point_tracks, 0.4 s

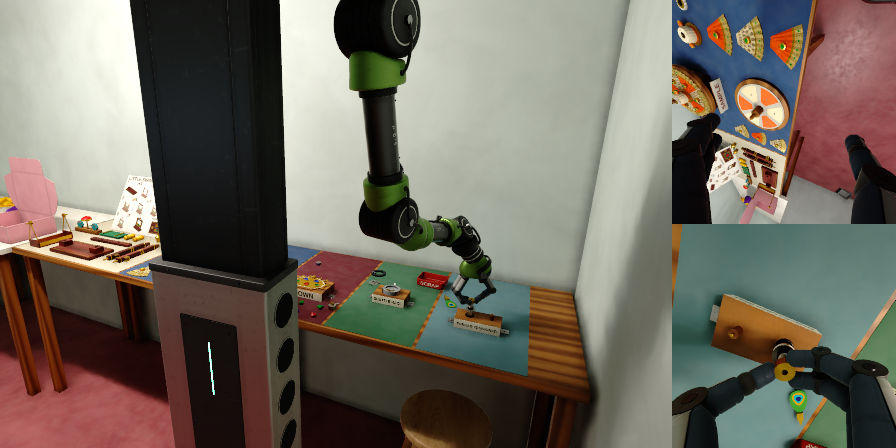R 402 236 1208, -2 96 28, -100 0 -5, 8, tips 0 -15 129, 12 11 130, -12 10 130. L -453 25 1291, -20 72 67, -41 56 -72, 126, tips 0 75 145, 12 -74 147, -12 -74 147. Base. Camera 1441, 0 -96 -29
0: (474.7, 264.8, 1.174)
1: (474.8, 302.3, 1.209)
2: (465.5, 302.4, 1.207)
3: (0.000, -0.015, 0.129)
4: (0.012, 0.011, 0.130)
5: (-0.012, 0.010, 0.130)
10: (190.8, 202.5, 1.211)
11: (176.4, 244.6, 1.239)
12: (207.0, 218.1, 1.344)
13: (0.000, 0.075, 0.145)
14: (0.012, -0.074, 0.147)
15: (-0.012, -0.074, 0.147)
base: (0.000, 0.000, 0.000)

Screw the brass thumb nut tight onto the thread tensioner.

0: (474.4, 264.9, 1.172)
1: (473.2, 303.8, 1.199)
2: (467.5, 301.2, 1.214)
3: (0.000, -0.003, 0.122)
4: (0.012, 0.004, 0.127)
5: (-0.012, 0.003, 0.126)
10: (190.8, 202.4, 1.211)
11: (176.4, 244.5, 1.239)
12: (207.0, 218.1, 1.344)
